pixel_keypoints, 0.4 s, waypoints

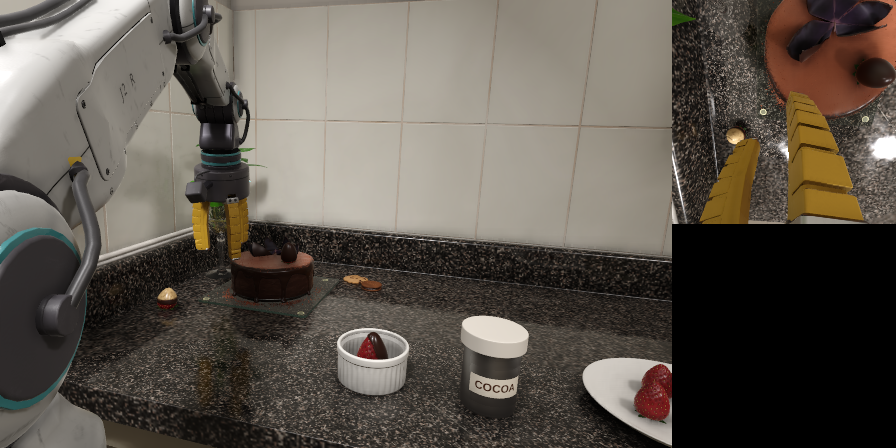R -192 42 760, -4 94 35, 100 2 5, 56. Camera 297, 3 -98 -19

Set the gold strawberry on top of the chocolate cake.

R328457469310559460354557474
